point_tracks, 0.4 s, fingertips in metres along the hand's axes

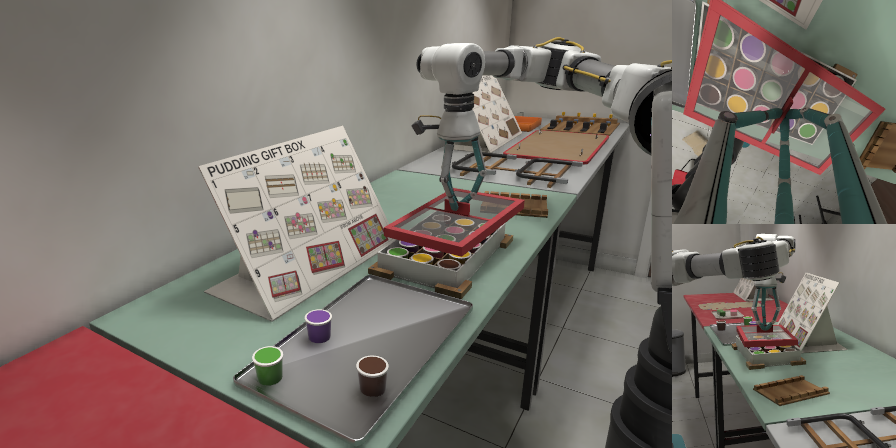R 263 -43 1080, 7 93 37, 66 -32 68, 0, tips 0 -9 199, 4 4 199, -4 4 199. Base. Camera 482, -4 -93 -37
0: (457.1, 148.9, 1.036)
1: (453.9, 204.6, 1.073)
2: (458.5, 201.9, 1.087)
3 thumb: (0.000, -0.009, 0.199)
4 index: (0.004, 0.004, 0.199)
5 middle: (-0.004, 0.004, 0.199)
base: (0.000, 0.000, 0.000)

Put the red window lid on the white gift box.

0: (444.3, 156.9, 1.024)
1: (439.5, 215.1, 1.051)
2: (448.2, 208.3, 1.085)
3 thumb: (0.000, 0.012, 0.191)
4 index: (-0.020, -0.012, 0.186)
5 middle: (0.020, -0.012, 0.186)
